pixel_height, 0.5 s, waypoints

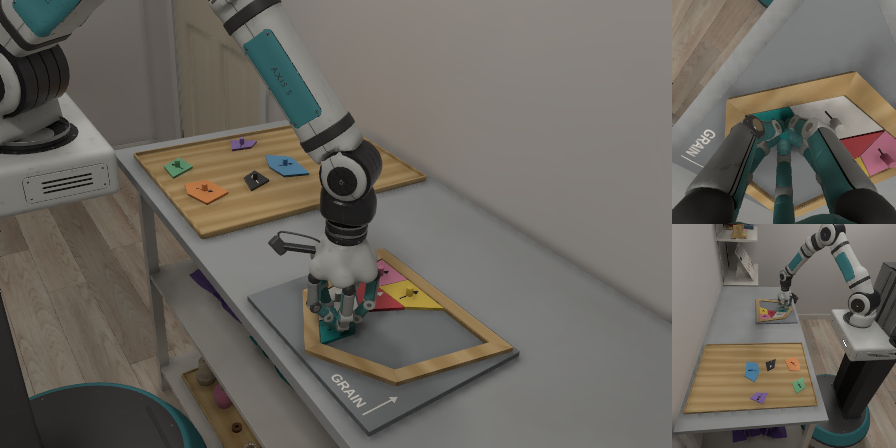R 41 607 742, 0 100 0, 89 0 46, 6, tips 0 -10 146, 10 -3 147, 7 9 147, -7 9 146, -10 -3 147. Base. Camera 641, 3 51 86, 100 -6 0

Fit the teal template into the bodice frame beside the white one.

R338311045500500500519t500489500i511496499m506509499r494509499l489496499 B500500500
